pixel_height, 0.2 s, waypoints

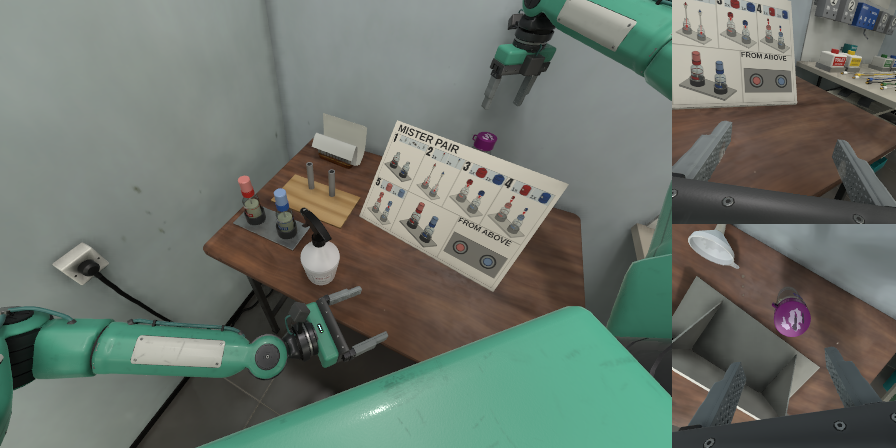R 410 332 679, 1 100 0, 98 -1 18, 75. L 64 555 233, 90 12 42, 42 0 -91, 96. Base. Head -18 49. Camera 667, 0 76 65, 100 0 0

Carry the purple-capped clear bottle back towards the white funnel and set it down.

R502101334500500500500 L363324123500500499500 B500500500
